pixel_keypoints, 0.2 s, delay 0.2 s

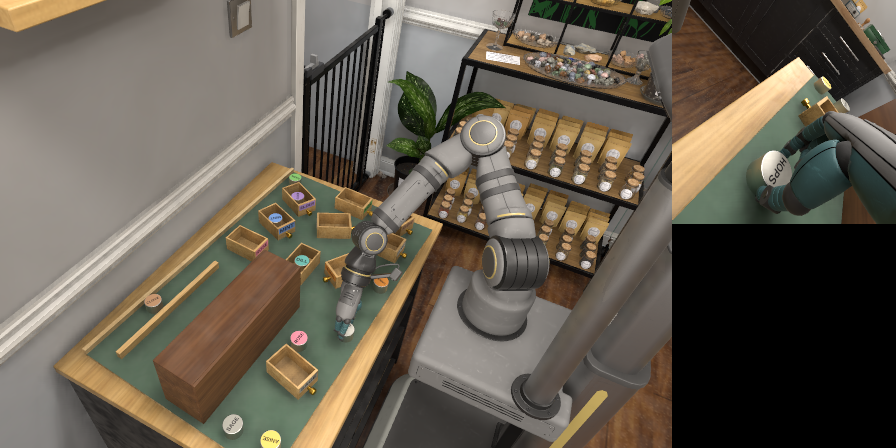R 22 234 1089, -7 73 68, -44 58 -68, 20, tips 13 17 104, 13 61 105, 5 36 59. Base. Camera 939, 7 -73 -68

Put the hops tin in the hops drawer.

R518585498514631493510643503t501517496i502483496m500500497 B500500500
